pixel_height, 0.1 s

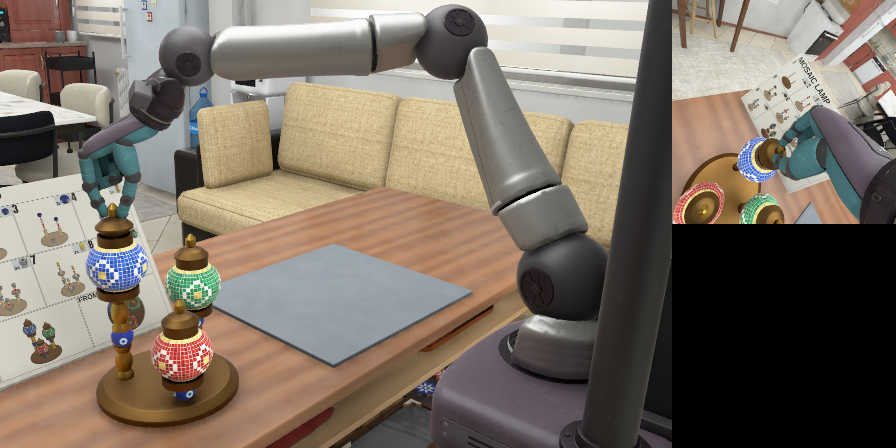R -302 282 900, 0 100 -1, -99 0 12, 4, tips 15 33 124, 16 59 126, 7 45 63, -10 43 56, -22 42 51. Base. Camera 566, 1 31 95, 100 -2 0

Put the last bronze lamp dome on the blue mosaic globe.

R112214275500500500496t501511497i502489496m500500500r500500500l501499500 B500500500
